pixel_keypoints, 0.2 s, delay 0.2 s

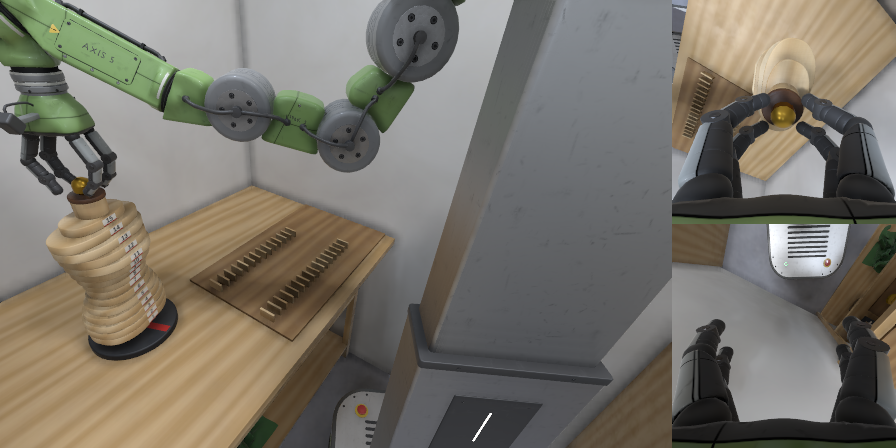R 420 29 839, -8 84 53, -100 -9 0, 126, tips 18 -74 147, 18 74 147, -18 74 147, -18 -74 147. L -445 -71 547, -7 85 53, -100 -4 -7, 34, tips 19 27 146, 18 -23 147, -18 -26 147, -18 24 147. Base. Camera 637, 8 -84 -53

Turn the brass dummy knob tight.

R671455500 L217300486230410488259412488t499497500i500500500m500503500r500499500 B500500500
